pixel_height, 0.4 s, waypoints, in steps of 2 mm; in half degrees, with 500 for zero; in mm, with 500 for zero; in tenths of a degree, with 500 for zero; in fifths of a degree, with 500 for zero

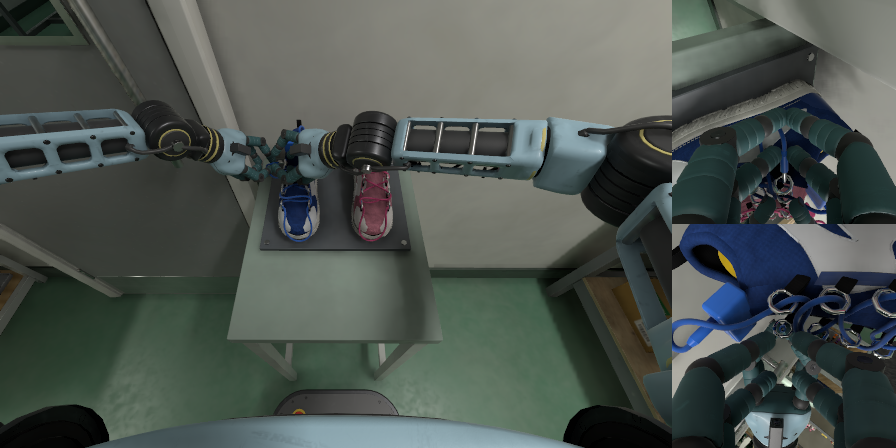R -103 398 424, -70 56 43, -1 61 -80, 12, tips 19 -14 131, 19 14 131, -19 14 131, -19 -14 131. L -158 439 456, 44 76 48, 5 -55 83, 0, tips 19 7 130, 19 -4 131, -19 -9 132, -19 9 132. Base. Head 0 55. Camera 1371, 0 83 56, 100 0 0

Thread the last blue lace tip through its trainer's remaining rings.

R284160485500500500499t500500500i500499500m500500500r500501500 L264163467500502498500t500495498i500509496m500512495r500487495 B500500500
